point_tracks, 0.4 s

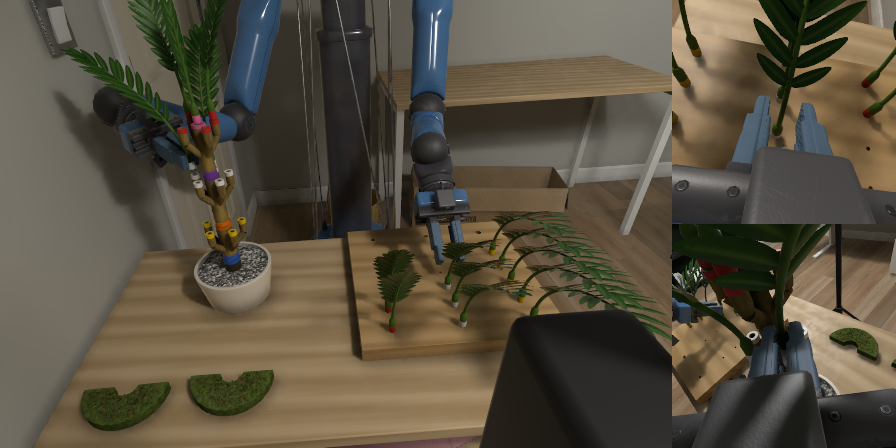R -252 -112 685, 76 51 -40, -64 49 -59, 10. L 207 58 737, 8 93 -36, -100 8 -1, 26. Base. Camera 1264, -6 -84 -55
0: (145.3, 127.4, 0.733)
1: (193.6, 153.1, 0.694)
2: (178.1, 160.2, 0.676)
10: (437.4, 195.4, 0.781)
11: (435.9, 255.9, 0.737)
12: (460.9, 254.0, 0.738)
base: (0.000, 0.000, 0.000)

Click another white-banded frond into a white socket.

0: (150.5, 131.8, 0.736)
1: (196.0, 165.1, 0.701)
2: (185.7, 169.4, 0.688)
10: (438.3, 202.7, 0.776)
11: (437.2, 264.0, 0.732)
12: (462.4, 261.9, 0.732)
